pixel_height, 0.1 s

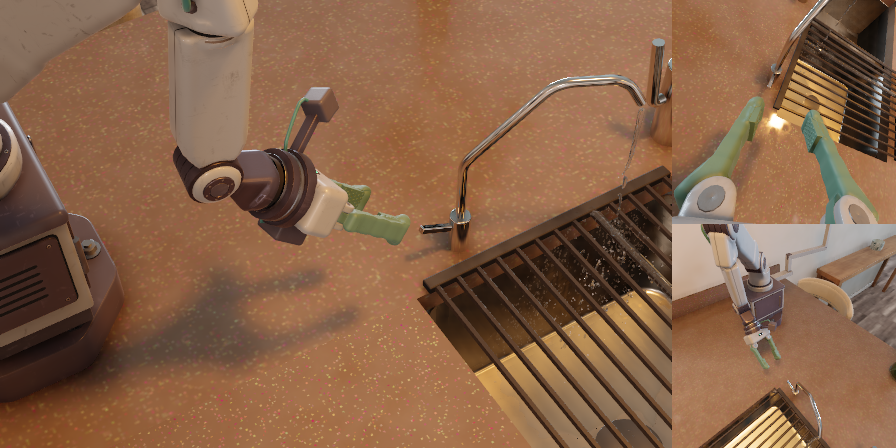R 1 814 724, 62 70 36, 60 -14 -78, 45. Camera 962, -3 75 66, 100 4 0

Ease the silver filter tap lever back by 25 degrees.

done
